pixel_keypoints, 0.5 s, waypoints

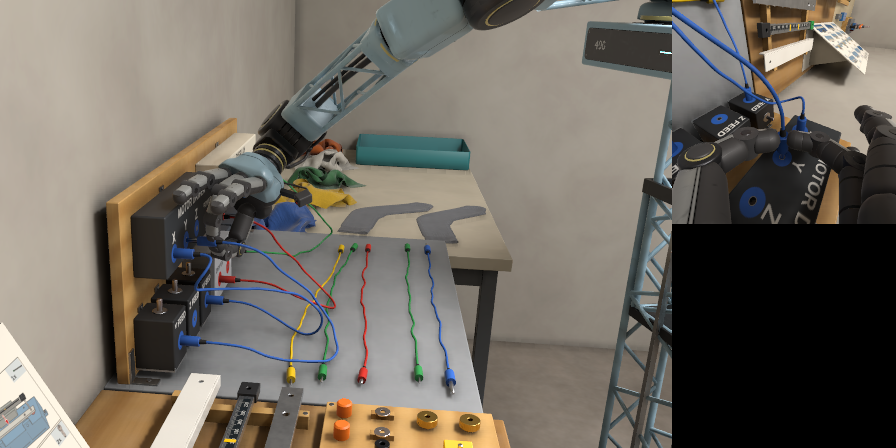R -186 27 1058, -37 69 -62, -3 -68 -73, 6, tips 0 -17 158, 30 94 176, 0 13 161, -30 95 177. Base. Camera 529, 4 -95 -30

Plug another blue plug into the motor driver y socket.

R401447502366531500363518504t500523484i500500500m500464470r500500500 B500500500
